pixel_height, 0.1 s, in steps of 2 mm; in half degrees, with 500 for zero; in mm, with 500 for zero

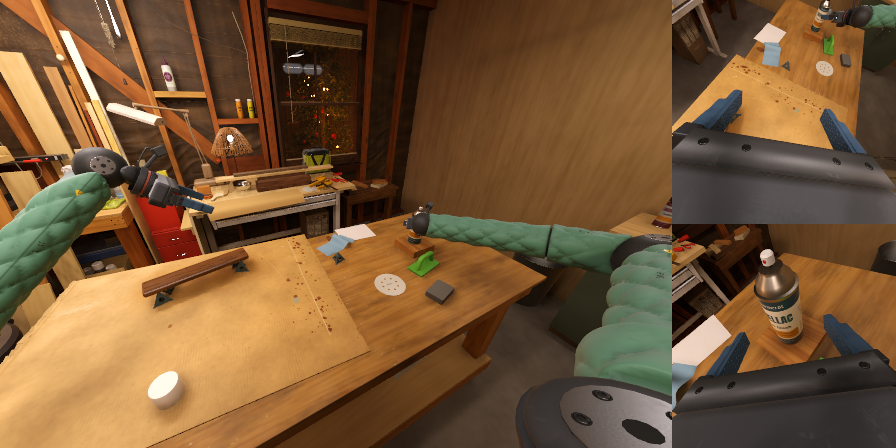R 379 496 897, 27 49 83, 95 0 -31, 104. L -377 250 591, 63 59 50, 62 0 -78, 110. Camera 1533, 0 48 88, 100 0 0

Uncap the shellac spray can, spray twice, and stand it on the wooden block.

R418224526500500500500 L202201641
